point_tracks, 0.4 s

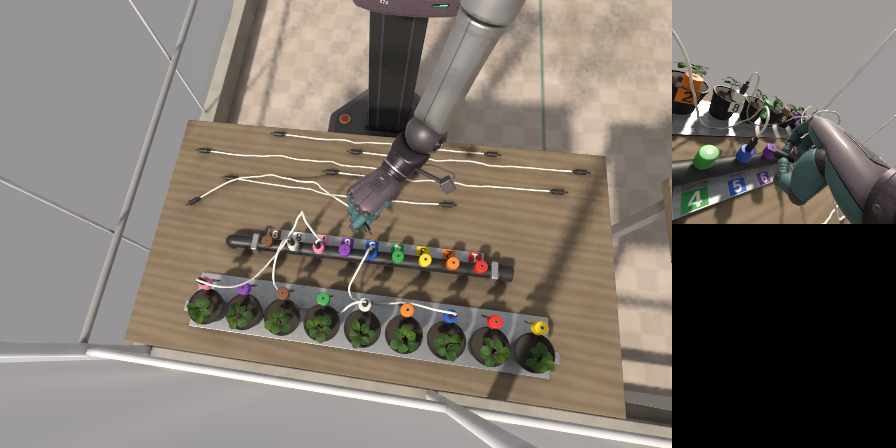R 57 6 849, -22 59 77, -71 44 -55, 0, tips 18 36 105, 19 57 107, 7 45 63, -10 43 55, -22 42 50. Base. Camera 909, -7 -31 -95
0: (378.0, 189.5, 0.757)
1: (364.1, 223.7, 0.855)
2: (358.0, 227.8, 0.844)
3: (0.018, 0.036, 0.105)
4: (0.019, 0.057, 0.107)
5: (0.007, 0.045, 0.063)
6: (-0.010, 0.043, 0.055)
7: (-0.022, 0.042, 0.050)
base: (0.000, 0.000, 0.000)

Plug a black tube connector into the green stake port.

0: (382.6, 195.2, 0.723)
1: (353.3, 231.1, 0.808)
2: (350.8, 236.9, 0.793)
3: (0.022, 0.064, 0.085)
4: (0.025, 0.031, 0.086)
6: (-0.010, 0.043, 0.054)
7: (-0.021, 0.042, 0.050)
